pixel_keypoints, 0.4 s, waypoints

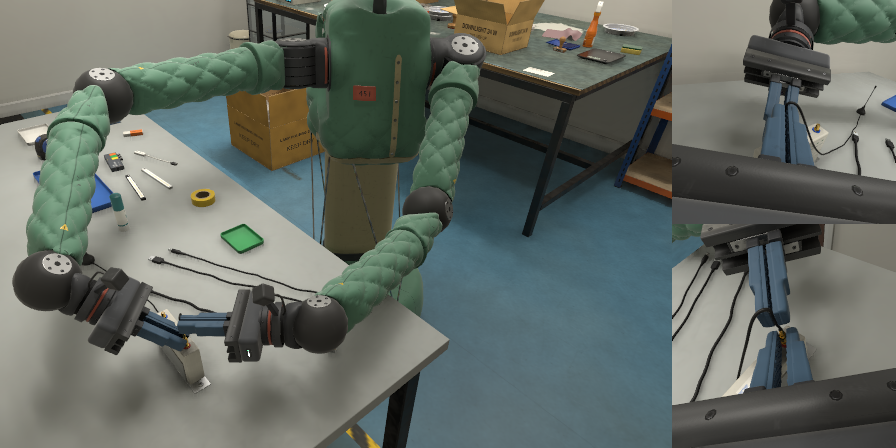R -252 185 769, 80 49 33, 0 56 -83, 7. L -233 157 751, -100 1 3, 2 -57 82, 2. Camera 689, 2 -82 -57

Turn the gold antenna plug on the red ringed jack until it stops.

R292590553353655506337679500 L428649499355640501351659496
